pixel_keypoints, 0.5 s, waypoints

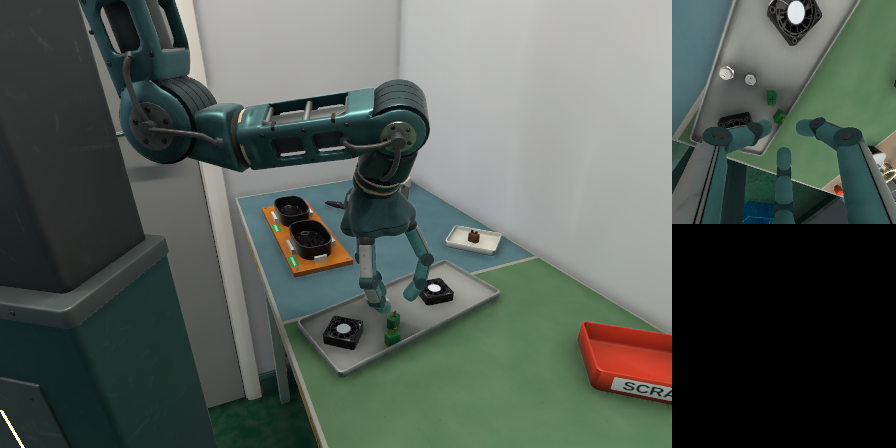R 76 96 549, 19 95 24, 49 12 -86, 34, tips 0 -25 152, 22 13 152, -22 13 153. Base. Camera 1210, -4 -90 -43

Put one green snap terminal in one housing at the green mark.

R539536541538642544561664540t500501500i499499500m501499500 B500500500
